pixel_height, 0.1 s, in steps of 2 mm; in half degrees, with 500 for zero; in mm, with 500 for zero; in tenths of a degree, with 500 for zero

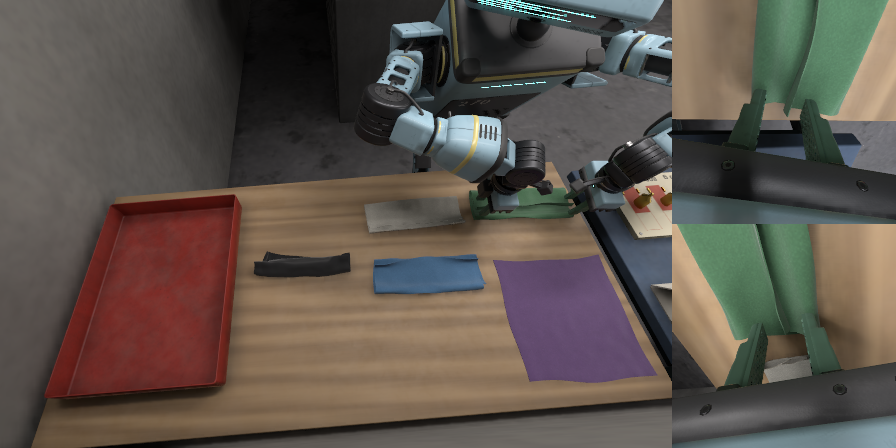R 362 715 470, -2 98 17, 1 17 -99, 34. L 593 716 469, -2 98 17, 3 -17 98, 34. Base. Camera 1597, -3 86 51, 100 4 0

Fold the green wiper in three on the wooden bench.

R482206440488500499500 L571204439487500499500 B500500500
